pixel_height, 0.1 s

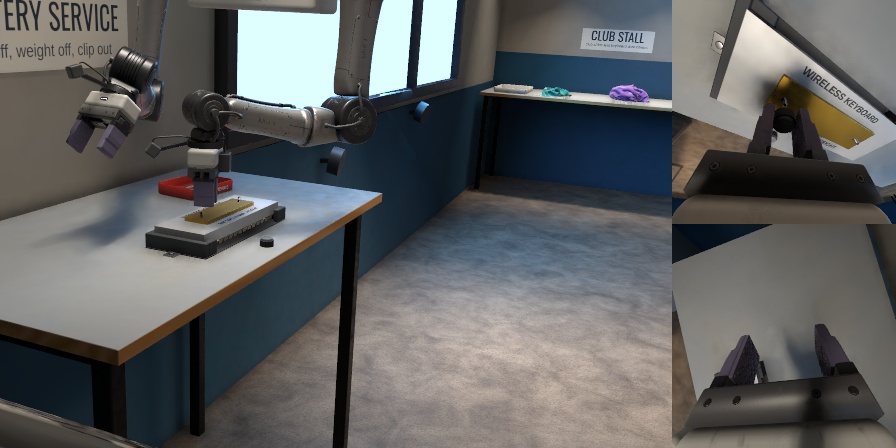R -443 249 1333, -32 76 -56, -87 0 49, 70. L -239 353 1382, 0 100 0, 0 0 100, 25. Base. Camera 442, 1 27 96, 100 -5 0

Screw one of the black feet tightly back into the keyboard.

R091144193 L202201082500500500476 B500500500
